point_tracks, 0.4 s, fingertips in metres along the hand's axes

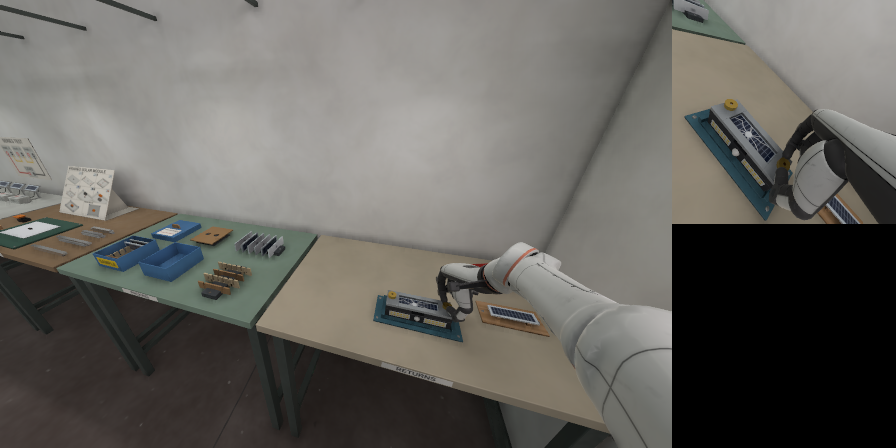R 326 245 655, 0 87 49, -2 -49 87, 8, tips 25 46 154, 25 86 156, 9 64 89, -14 60 80, -31 60 72. Base. Camera 576, 0 -89 -45
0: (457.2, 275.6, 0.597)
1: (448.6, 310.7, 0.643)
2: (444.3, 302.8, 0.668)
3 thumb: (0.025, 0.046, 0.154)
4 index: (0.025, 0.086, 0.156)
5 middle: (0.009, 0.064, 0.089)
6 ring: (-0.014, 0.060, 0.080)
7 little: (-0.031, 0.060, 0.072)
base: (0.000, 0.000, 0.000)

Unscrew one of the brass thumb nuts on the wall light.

0: (458.0, 275.2, 0.598)
1: (449.1, 308.9, 0.649)
2: (443.3, 304.0, 0.664)
3 thumb: (0.025, 0.050, 0.152)
4 index: (0.026, 0.081, 0.154)
5 middle: (0.009, 0.064, 0.090)
6 ring: (-0.014, 0.061, 0.079)
7 little: (-0.030, 0.059, 0.072)
